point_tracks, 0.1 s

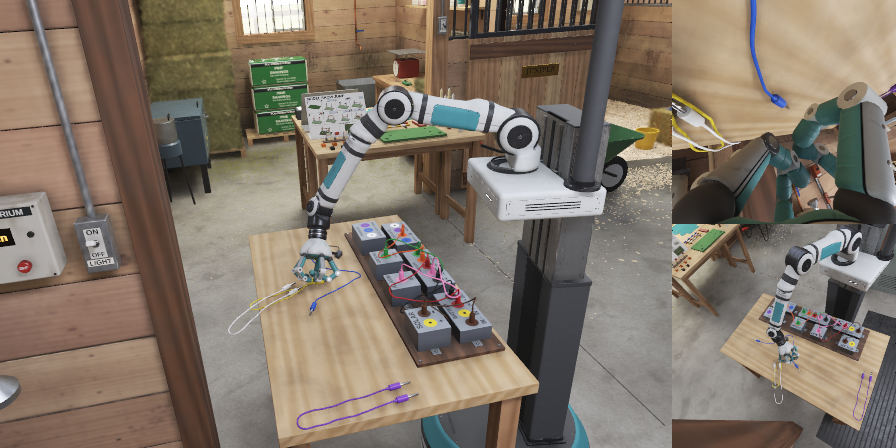R -72 195 1573, -8 97 -21, -20 -23 -95, 27, tips 0 28 100, 26 -9 108, 11 14 121, -11 15 122, -26 -8 109. Base. Camera 891, -5 -91 -42
0: (315.5, 247.6, 1.598)
1: (313.8, 286.2, 1.595)
2: (310.3, 284.6, 1.550)
3: (0.000, 0.028, 0.100)
4: (0.026, -0.009, 0.108)
5: (0.011, 0.014, 0.121)
6: (-0.011, 0.015, 0.122)
7: (-0.026, -0.008, 0.109)
base: (0.000, 0.000, 0.000)

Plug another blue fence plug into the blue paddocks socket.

0: (315.4, 247.6, 1.598)
1: (313.9, 286.1, 1.596)
2: (310.1, 284.4, 1.549)
5: (0.012, 0.016, 0.126)
6: (-0.012, 0.017, 0.128)
7: (-0.026, -0.009, 0.109)
